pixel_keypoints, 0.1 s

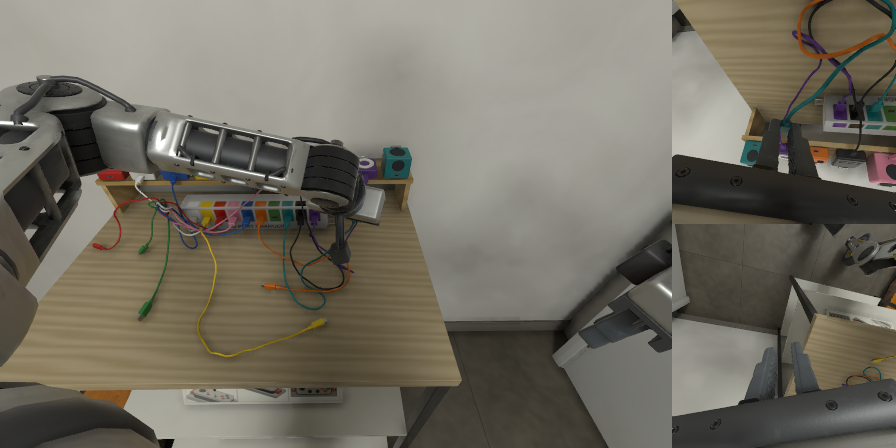R 300 120 331, -8 62 78, -90 30 -33, 19. L 36 -17 546, 20 19 96, -94 -22 24, 11. Base. Head 25 42. Camera 505, 0 -74 -67

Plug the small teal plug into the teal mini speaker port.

R870581501 L525450538525476528535479535
